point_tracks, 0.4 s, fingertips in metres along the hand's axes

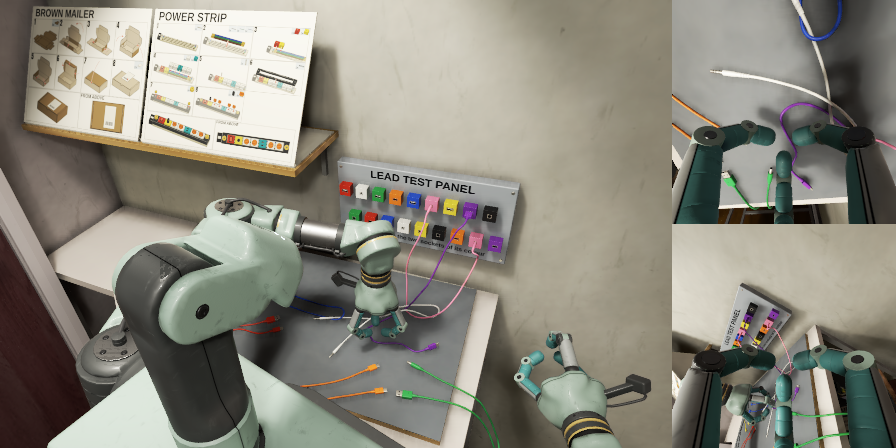R 352 207 757, 9 -46 88, 5 89 46, 22, tips 0 -19 132, 16 10 133, -16 9 132. L 87 232 984, 5 83 56, -1 -56 83, 22, tips 0 19 133, 17 -9 133, -17 -10 133. Base. Camera 799, -6 -83 -56
0: (574.4, 406.8, 0.651)
1: (549.5, 338.1, 0.747)
2: (545.3, 357.3, 0.766)
3 thumb: (0.000, -0.019, 0.132)
4 index: (0.016, 0.010, 0.133)
5 middle: (-0.016, 0.009, 0.132)
10: (375.1, 288.9, 0.917)
11: (374.5, 323.1, 1.002)
12: (376.2, 337.9, 0.967)
13 thumb: (0.000, 0.019, 0.133)
14 index: (0.017, -0.009, 0.133)
15 middle: (-0.017, -0.010, 0.133)
base: (0.000, 0.000, 0.000)

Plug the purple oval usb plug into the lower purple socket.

0: (574.7, 406.8, 0.651)
1: (549.7, 338.2, 0.748)
2: (545.5, 357.3, 0.767)
3 thumb: (0.000, -0.020, 0.132)
10: (387.0, 278.8, 0.889)
11: (385.4, 314.9, 0.973)
12: (387.5, 329.8, 0.938)
14 index: (0.017, -0.010, 0.133)
